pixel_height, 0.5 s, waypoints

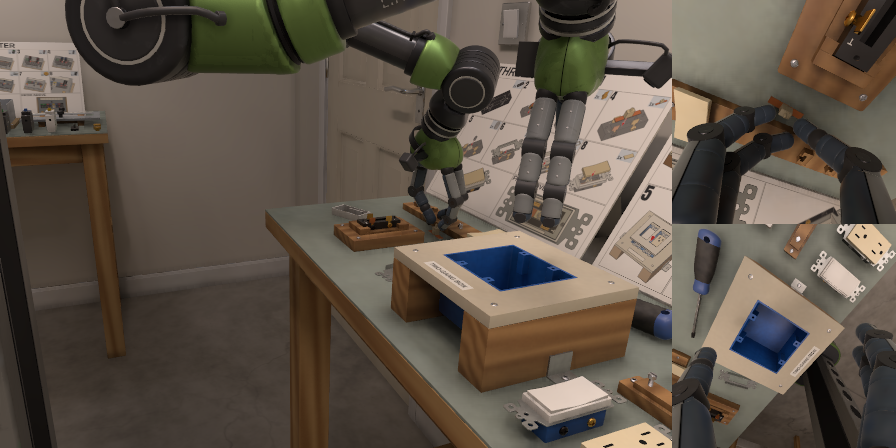R 207 133 514, -1 100 0, -48 -1 -88, 126, tips 0 -75 146, 12 74 147, -12 74 147. L 176 279 875, 13 99 4, -66 6 75, 7, tips 0 17 146, 12 -16 146, -12 3 139. Base. Camera 310, 1 32 95, 100 -2 0

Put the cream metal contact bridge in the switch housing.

R550188177t500500500i500500500m500500500 L438222022500499500501t500500500i500500500m500500500 B500500500
